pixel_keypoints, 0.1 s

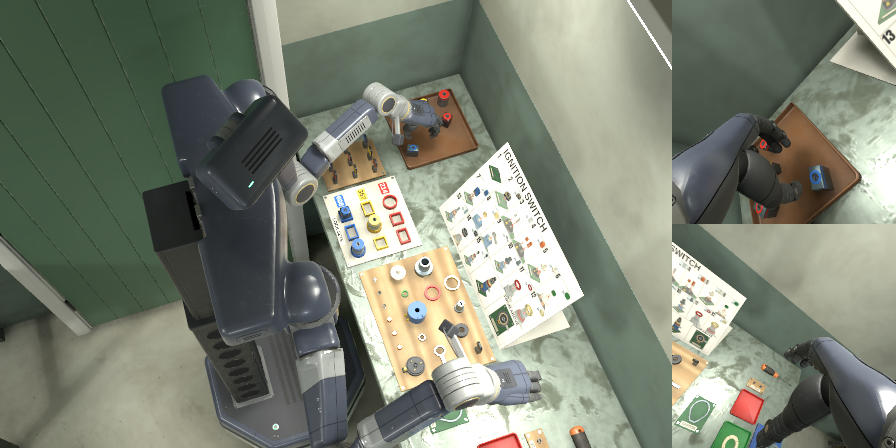R 301 301 1396, 2 44 90, 96 -27 11, 96, tips 15 -12 123, 21 106 124, 4 106 125, -13 107 122, -28 104 102. L 233 -248 2065, 4 33 94, -99 17 -1, 47, tips 15 -16 124, 24 -77 126, 6 -78 126, -10 -40 66, -22 -39 60. Base. Camera 1838, -2 -44 -90

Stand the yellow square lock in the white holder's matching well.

R672714500630753500688726500 L592315512576340515603340512t500500500i500500500m500500500r500500500l500500500 B500500500
